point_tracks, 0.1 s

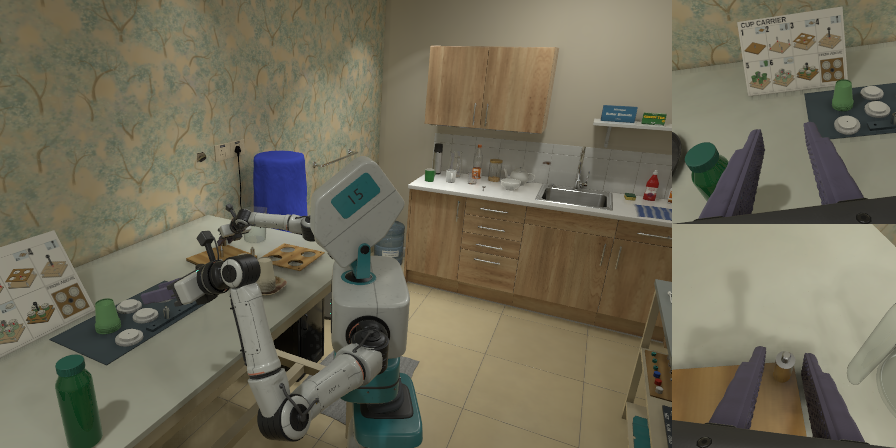R -499 79 2159, -49 40 78, 78 -20 59, 38. L -403 155 1081, -83 24 50, 42 -30 85, 42. Base. Camera 1920, 2 -94 -34
0: (232.1, 230.4, 2.065)
1: (217.5, 242.1, 2.142)
2: (229.4, 239.2, 2.176)
10: (192.0, 282.5, 1.021)
11: (165.4, 286.5, 1.108)
12: (144.9, 298.2, 1.055)
base: (0.000, 0.000, 0.000)

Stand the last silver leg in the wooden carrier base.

0: (232.0, 227.5, 2.061)
1: (217.4, 239.3, 2.137)
2: (229.2, 236.5, 2.171)
10: (192.0, 282.5, 1.021)
11: (165.4, 286.5, 1.108)
12: (144.9, 298.1, 1.055)
